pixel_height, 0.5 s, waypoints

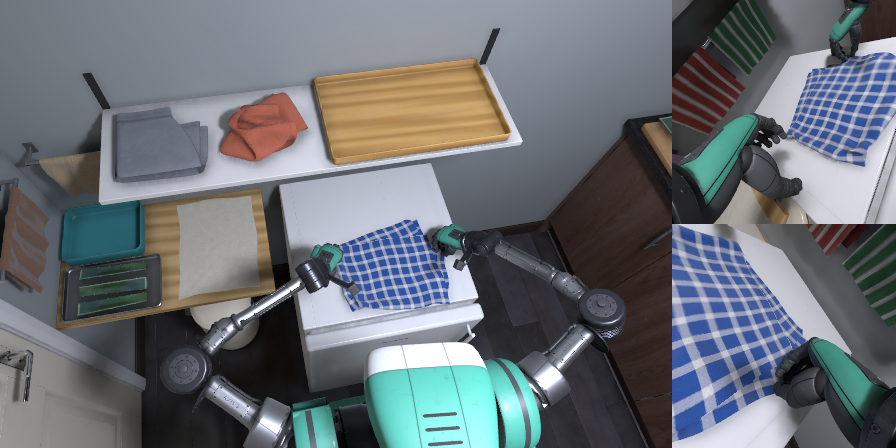R 388 1338 623, 1 100 0, -70 0 72, 6, tips 15 36 124, 21 57 125, 4 57 125, -13 58 122, -27 60 110. L 35 1203 493, 0 100 1, -37 1 -93, 65, tips 15 -7 124, 21 -86 125, 4 -87 125, -12 -87 122, -28 -89 109. Base. Camera 1360, 4 88 47, 100 -4 0

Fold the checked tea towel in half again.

R439249019501500500500t500500500i500500500m500499499r500501500l500500500 L330270157500501500501t500500500i500500500m500500500r500500500l500500500 B500500500
